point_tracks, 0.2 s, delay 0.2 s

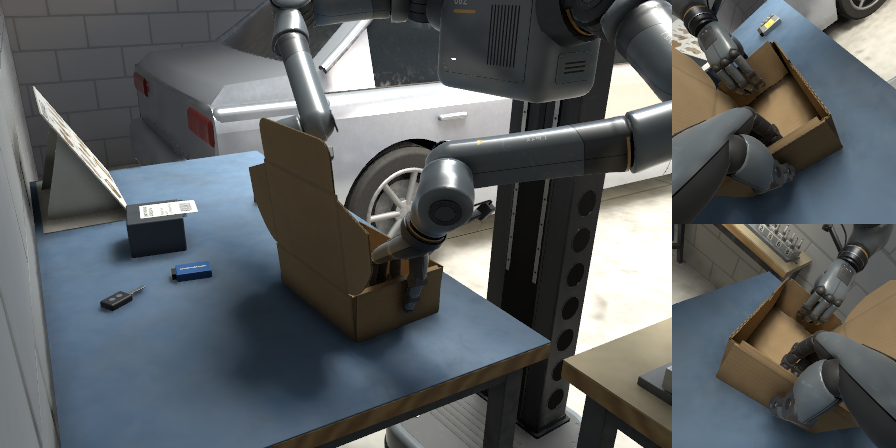R -23 49 1098, 2 92 39, 50 32 -80, 29, tips 17 30 123, 26 77 125, 6 73 124, -15 74 121. L 108 123 922, 7 95 29, 62 19 -76, 6, tips 16 -40 123, 25 -61 124, 6 -64 123, -14 -65 120. Base. Camera 1306, -1 -93 -38
0: (321.2, 188.6, 1.052)
1: (316.7, 244.6, 1.118)
2: (329.4, 254.0, 1.078)
3: (0.017, 0.030, 0.123)
4: (0.026, 0.077, 0.125)
5: (0.006, 0.073, 0.124)
6: (-0.015, 0.074, 0.121)
10: (400.5, 228.9, 0.887)
11: (409.3, 303.7, 0.912)
12: (397.7, 299.0, 0.932)
13: (0.016, -0.040, 0.123)
14: (0.025, -0.061, 0.124)
15: (0.006, -0.064, 0.123)
16: (-0.014, -0.065, 0.120)
base: (0.000, 0.000, 0.000)

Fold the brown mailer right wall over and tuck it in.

0: (321.3, 189.8, 1.052)
1: (320.0, 248.0, 1.107)
2: (326.6, 252.8, 1.087)
3: (0.021, 0.062, 0.110)
4: (0.025, 0.064, 0.122)
5: (0.006, 0.062, 0.121)
6: (-0.015, 0.070, 0.120)
10: (400.1, 230.9, 0.889)
11: (407.8, 304.9, 0.917)
12: (398.8, 301.2, 0.932)
13: (0.019, -0.060, 0.115)
14: (0.025, -0.049, 0.120)
15: (0.005, -0.063, 0.122)
16: (-0.015, -0.064, 0.119)
